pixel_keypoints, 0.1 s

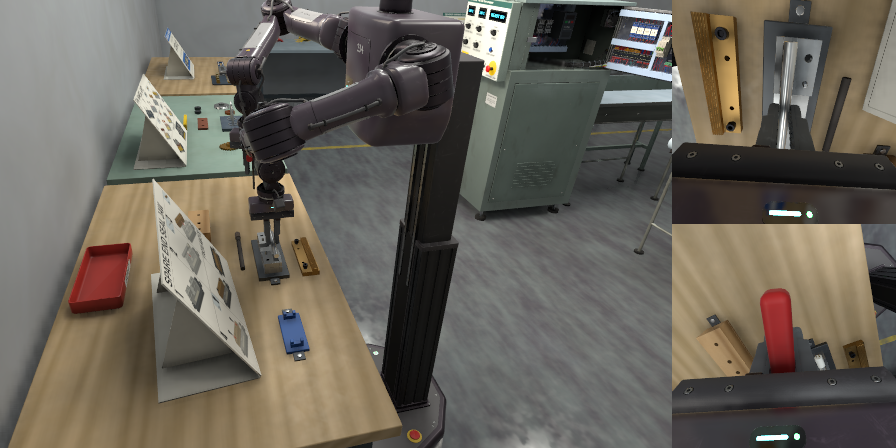R -248 -160 1378, -5 86 51, 100 8 -3, 17. L -170 40 1244, -4 87 49, -96 10 -25, 12. Base. Camera 725, 4 -87 -49

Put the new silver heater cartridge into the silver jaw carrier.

R414360499413418499419419500 L434459504432520506440518503 B500500500
